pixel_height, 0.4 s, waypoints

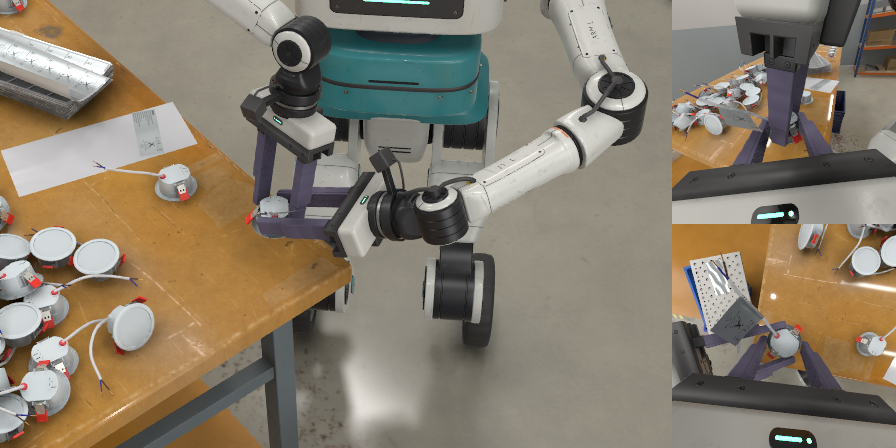R -89 1061 1130, -15 98 -14, -68 0 74, 63. L -90 1062 1124, -85 34 40, 42 0 91, 52. Camera 1166, 0 70 72, 100 1 0

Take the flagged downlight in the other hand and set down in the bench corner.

R278201116500500500500 L277216093500500500490
